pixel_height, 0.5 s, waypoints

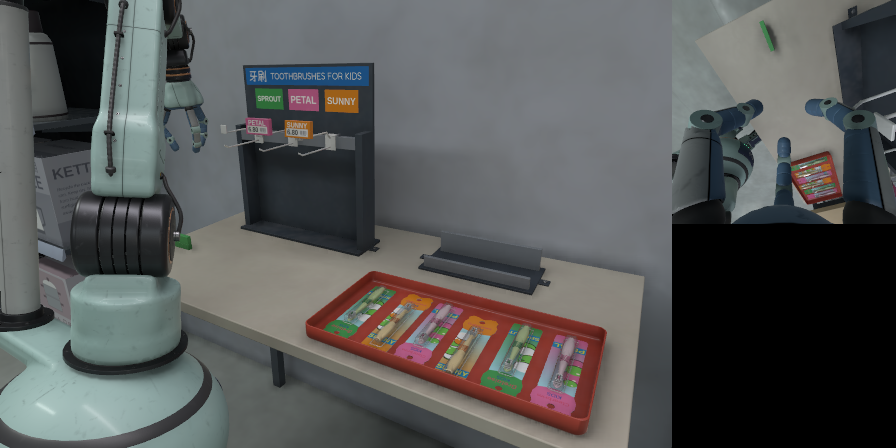R -360 196 1129, 3 100 6, 100 -3 8, 56, tips 0 -36 146, 31 18 146, -31 18 146. Base. Camera 493, -1 34 94, 100 3 0

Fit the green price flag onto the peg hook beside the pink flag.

R176207122496512503501t500500500i500500500m501499500 B500500500
